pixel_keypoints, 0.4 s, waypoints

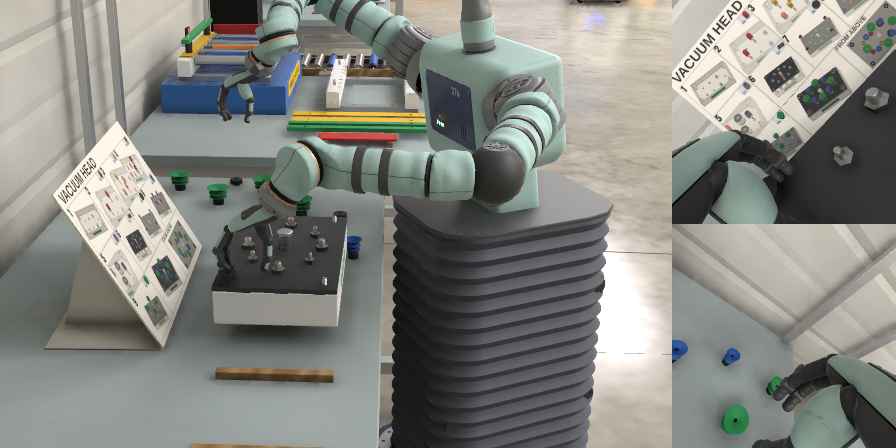R -212 -230 2031, 0 93 37, -88 -17 44, 37, tips 13 15 104, 20 64 105, 5 64 105. L -144 66 1537, 0 93 36, 100 2 -4, 44, tips 13 -12 105, 20 -67 105, 6 -70 106. Base. Camera 750, 0 -93 -37

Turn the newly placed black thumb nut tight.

R399256500413341499389336501t500499500m500500500 L415462487436568488399566488t500500500i500501500m499509498 B500500500
